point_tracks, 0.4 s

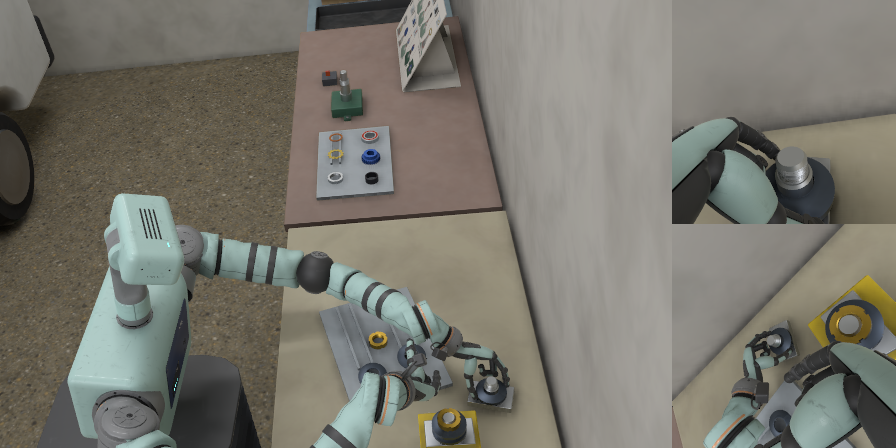R 160 248 1422, 15 -55 83, 59 72 37, 51, tips 12 -4 104, 13 82 105, 6 37 62. L 317 338 1607, 29 95 11, -94 30 -14, 38, tips 13 -5 105, 13 -75 105, 5 -37 53. Base. Camera 1383, -12 -74 -66
0: (419.1, 407.9, 1.323)
1: (412.0, 346.3, 1.409)
2: (433.5, 371.8, 1.435)
3: (0.012, -0.004, 0.104)
4: (0.013, 0.082, 0.105)
5: (0.006, 0.037, 0.062)
10: (473.2, 332.8, 1.594)
11: (476.0, 392.0, 1.602)
12: (501.9, 382.6, 1.611)
13: (0.013, -0.005, 0.105)
14: (0.013, -0.075, 0.105)
15: (0.005, -0.037, 0.053)
base: (0.000, 0.000, 0.000)

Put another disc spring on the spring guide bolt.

0: (419.1, 408.0, 1.323)
1: (412.1, 346.3, 1.409)
2: (433.5, 371.8, 1.435)
3: (0.012, -0.004, 0.105)
5: (0.006, 0.037, 0.061)
10: (473.0, 332.7, 1.595)
11: (475.5, 392.1, 1.603)
12: (502.2, 382.3, 1.612)
13: (0.013, -0.004, 0.105)
14: (0.013, -0.076, 0.105)
